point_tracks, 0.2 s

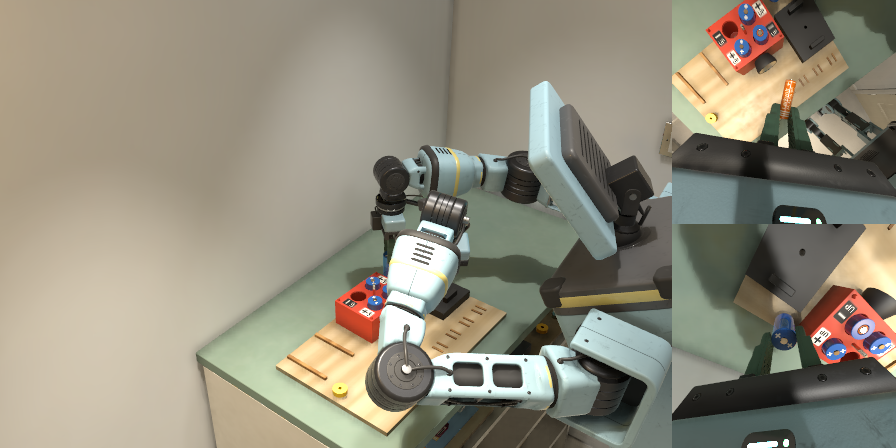R 128 72 1796, 3 87 50, 13 49 -86, 32. L 195 107 1510, 2 60 80, 100 -2 -1, 13. Base. Camera 2031, -3 -84 -54
0: (389.7, 208.8, 1.736)
1: (387.2, 247.6, 1.818)
2: (391.3, 259.1, 1.773)
10: (438.3, 241.7, 1.414)
11: (441.1, 276.8, 1.509)
12: (424.6, 277.1, 1.510)
base: (0.000, 0.000, 0.000)

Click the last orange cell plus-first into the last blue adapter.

0: (391.6, 198.9, 1.729)
1: (390.6, 244.8, 1.789)
2: (393.8, 251.2, 1.750)
10: (438.4, 241.6, 1.414)
11: (437.9, 276.7, 1.510)
12: (427.8, 276.9, 1.510)
